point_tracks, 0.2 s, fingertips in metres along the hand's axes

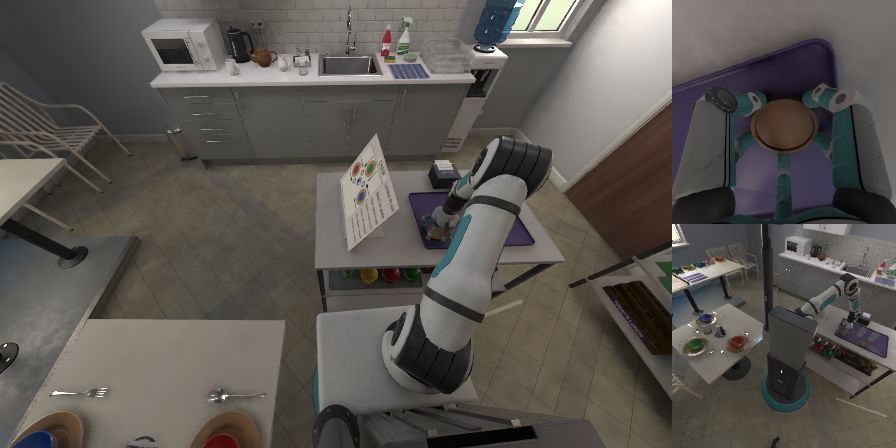R 447 32 1000, 0 59 81, -37 -75 54, 78, tips 0 -46 147, 45 -15 147, 28 38 147, -28 38 147, -44 -15 146. Base. Head -5 54. Camera 947, 0 -59 -81
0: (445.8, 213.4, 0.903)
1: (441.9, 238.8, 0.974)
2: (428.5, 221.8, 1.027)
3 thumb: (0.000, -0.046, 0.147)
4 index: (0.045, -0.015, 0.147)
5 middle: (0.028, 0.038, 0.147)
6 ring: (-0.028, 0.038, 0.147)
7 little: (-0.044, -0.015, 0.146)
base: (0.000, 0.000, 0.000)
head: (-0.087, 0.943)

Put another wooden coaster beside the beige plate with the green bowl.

0: (448.0, 209.9, 0.886)
1: (442.7, 234.6, 0.961)
2: (431.2, 220.3, 1.006)
3 thumb: (0.000, -0.041, 0.146)
4 index: (0.040, -0.013, 0.145)
5 middle: (0.023, 0.032, 0.145)
6 ring: (-0.024, 0.032, 0.145)
7 little: (-0.039, -0.012, 0.145)
